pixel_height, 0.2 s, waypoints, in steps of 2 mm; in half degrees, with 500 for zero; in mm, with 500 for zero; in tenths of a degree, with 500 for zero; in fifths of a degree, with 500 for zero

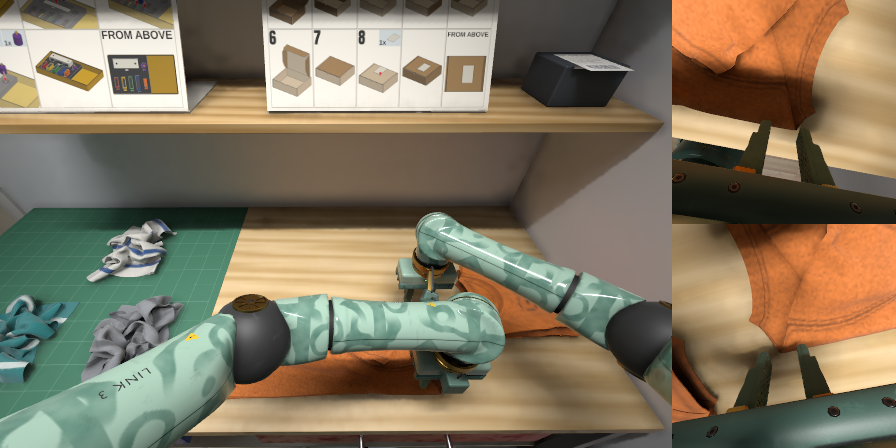R 185 575 362, 0 100 0, -100 0 0, 30. L 183 576 189, 0 100 0, 100 0 0, 30. Base. Head 0 43. Camera 1408, 0 68 73, 100 0 0

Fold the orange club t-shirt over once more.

R414301412500500500500 L432381412 B500500500 E500500
